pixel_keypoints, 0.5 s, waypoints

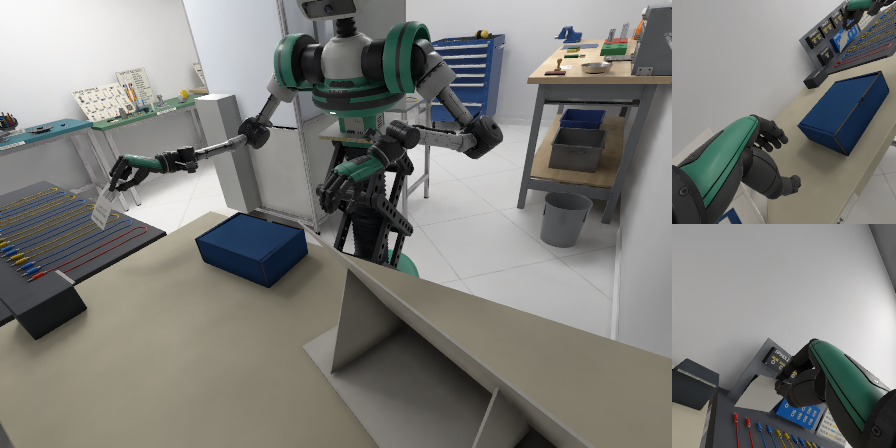R -609 -99 952, -57 80 -21, -46 -52 -72, 0, tips 15 42 123, 18 51 125, 6 45 62, -10 43 56, -22 42 51. L 5 -41 811, -27 91 32, 84 6 53, 52, tips 15 -13 124, 21 -80 125, 4 -80 126, -12 -81 121, -27 -83 109. Base. Camera 1333, -11 -85 -51

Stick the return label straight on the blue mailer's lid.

R308397500282449500275443500t504513495i501485494m500500500r500500500l501499500 L515398500514475502486470497t500500500i500500500m500500500r500500500l500501500 B488511485
